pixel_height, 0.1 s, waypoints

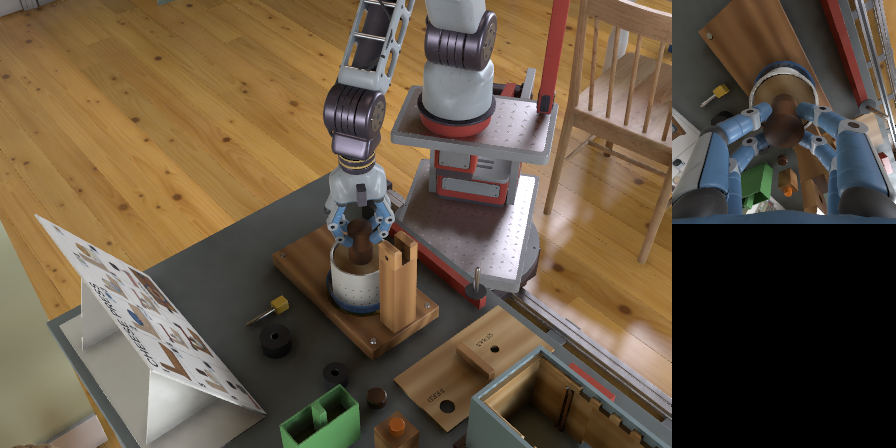R -8 906 951, 0 100 0, 99 0 12, 26, tips 20 -20 145, 18 21 146, -18 22 145, -18 -22 146. Base. Camera 1087, -4 68 73, 100 5 0

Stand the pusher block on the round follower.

R359230182500501500519t499489500i500511501m500511501r500490501 B500500500
